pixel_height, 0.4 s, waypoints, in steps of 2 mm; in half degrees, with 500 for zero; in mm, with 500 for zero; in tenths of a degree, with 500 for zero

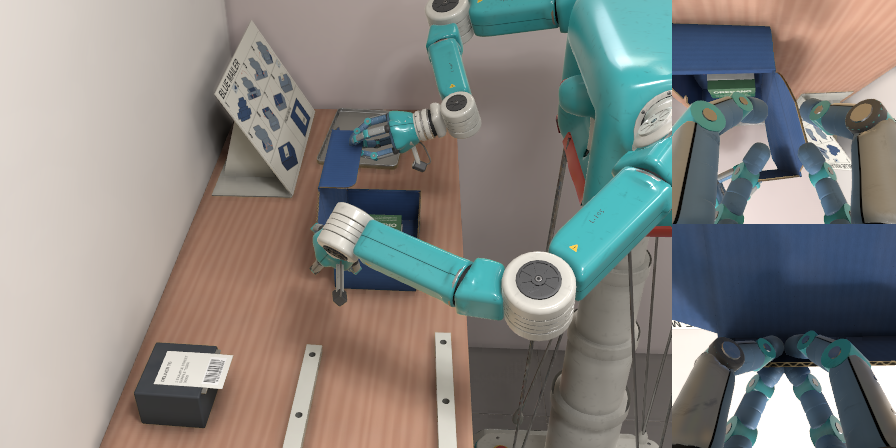R 7 808 1418, -95 30 10, -28 -68 -67, 4, tips 0 -10 123, 10 0 123, 0 7 123, -8 0 123. L -38 849 1119, -12 70 71, -73 43 -54, 34, tips 0 24 123, 23 0 123, 0 -23 123, -24 0 123. Base. Camera 1928, -2 58 82, 100 4 0

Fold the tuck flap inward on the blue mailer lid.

R355133571498500470496t500516490i476500483m500475482r524500483 L333250539500500500501t500500501i500500500m500500500r500500500
